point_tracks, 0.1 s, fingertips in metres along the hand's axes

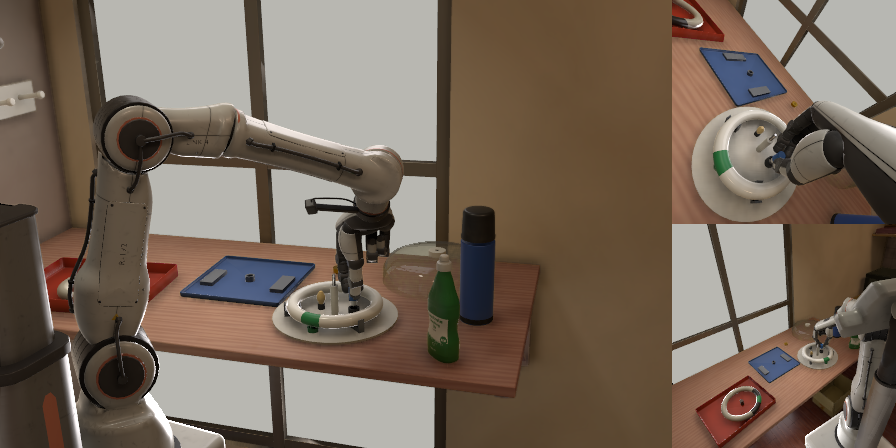R 35 121 1518, 2 95 31, -14 -30 94, 7, tips 21 53 177, 34 82 178, 9 81 178, -15 61 80, -31 60 72. Base. Camera 1433, -3 -95 -31
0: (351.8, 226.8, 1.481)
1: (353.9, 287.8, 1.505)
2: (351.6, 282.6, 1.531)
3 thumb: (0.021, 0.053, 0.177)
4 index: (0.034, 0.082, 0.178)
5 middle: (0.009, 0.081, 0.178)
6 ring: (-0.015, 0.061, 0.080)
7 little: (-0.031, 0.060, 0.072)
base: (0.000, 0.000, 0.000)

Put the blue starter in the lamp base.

0: (352.1, 228.0, 1.482)
1: (353.8, 288.3, 1.510)
2: (352.2, 284.4, 1.529)
3 thumb: (0.022, 0.067, 0.172)
4 index: (0.032, 0.076, 0.176)
5 middle: (0.009, 0.075, 0.175)
6 ring: (-0.015, 0.062, 0.079)
